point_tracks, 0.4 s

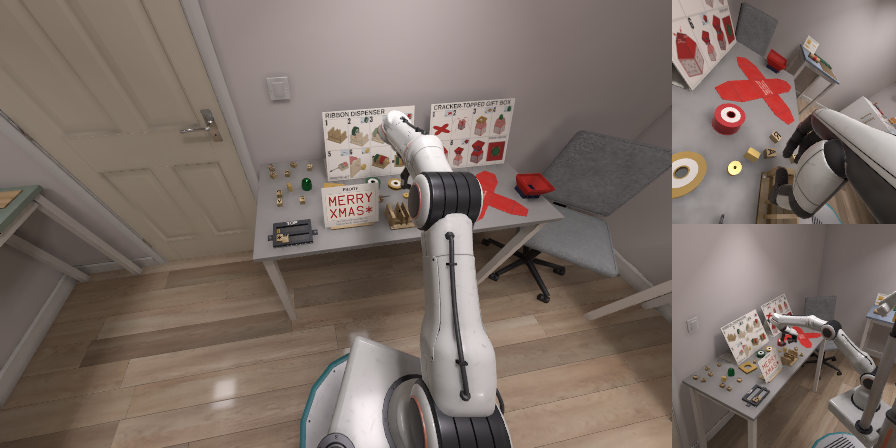R 318 -130 913, -1 65 76, 98 16 -12, 9, tips 25 45 155, 25 89 157, 9 62 105, -14 57 94, -30 55 84. Base. Camera 721, 0 -64 -77
0: (423.7, 165.2, 0.821)
1: (410.9, 189.9, 0.915)
2: (418.3, 191.0, 0.911)
3: (0.025, 0.045, 0.155)
4: (0.025, 0.089, 0.157)
5: (0.009, 0.062, 0.105)
6: (-0.014, 0.057, 0.094)
7: (-0.030, 0.055, 0.084)
base: (0.000, 0.000, 0.000)

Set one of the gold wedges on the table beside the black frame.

0: (425.2, 169.9, 0.887)
1: (413.2, 192.3, 0.981)
2: (420.0, 193.2, 0.978)
4: (0.025, 0.088, 0.157)
5: (0.008, 0.062, 0.105)
7: (-0.030, 0.056, 0.084)
